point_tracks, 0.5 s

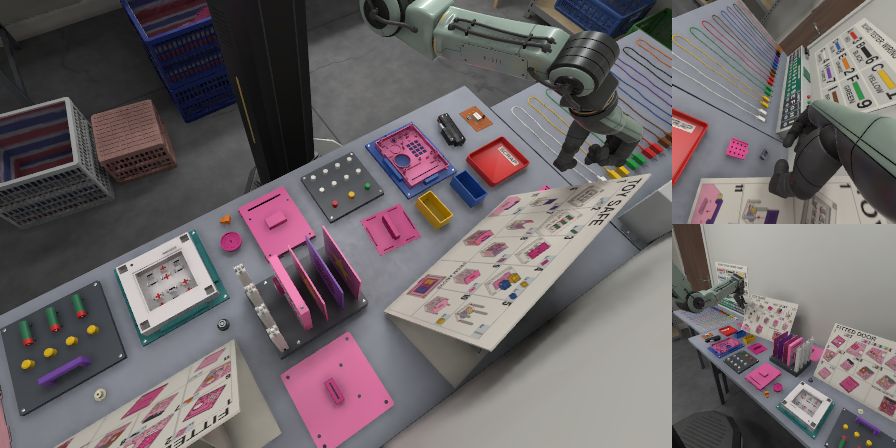R 483 -113 743, 4 68 73, 97 -20 13, 13, tips 22 31 129, 24 75 131, 8 53 89, -13 48 80. Base. Camera 770, 1 -45 -89
0: (609.2, 111.1, 0.655)
1: (572.2, 167.4, 0.740)
2: (587.2, 164.4, 0.745)
3: (0.022, 0.031, 0.129)
4: (0.024, 0.075, 0.131)
5: (0.008, 0.053, 0.089)
6: (-0.013, 0.048, 0.080)
base: (0.000, 0.000, 0.000)

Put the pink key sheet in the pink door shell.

0: (593.6, 130.3, 0.741)
1: (573.0, 180.4, 0.821)
2: (580.6, 176.4, 0.826)
3: (0.023, 0.038, 0.128)
4: (0.024, 0.069, 0.129)
5: (0.008, 0.053, 0.088)
6: (-0.013, 0.048, 0.078)
